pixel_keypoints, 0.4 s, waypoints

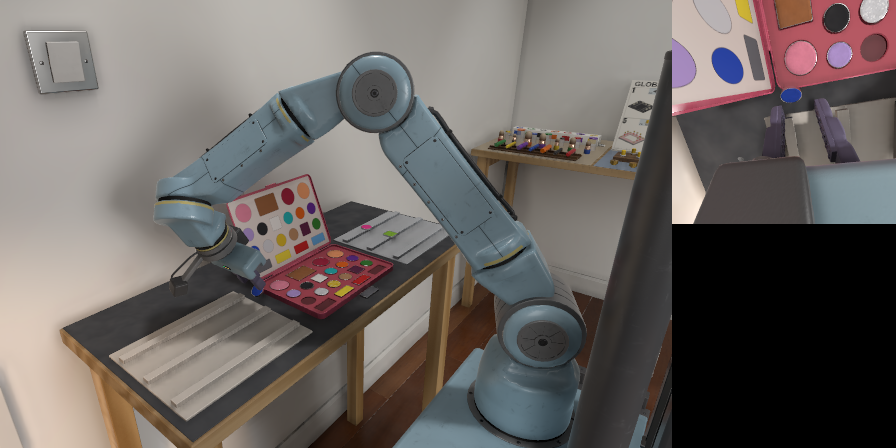R -164 95 815, 33 65 68, 78 21 -59, 31. Camera 441, -1 -92 -38

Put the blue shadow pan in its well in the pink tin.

R377529525401583522420596523
